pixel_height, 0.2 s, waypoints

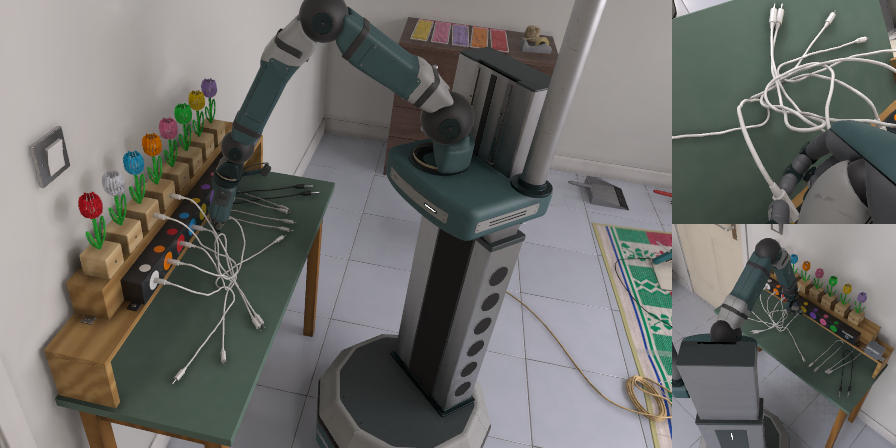R -240 878 1206, -27 74 61, -18 59 -79, 1, tips 18 35 106, 20 55 108, 7 45 63. Base. Camera 1040, 4 59 81, 100 -7 0

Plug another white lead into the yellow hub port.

R217215162500500500499t500501499i500496498m500500500
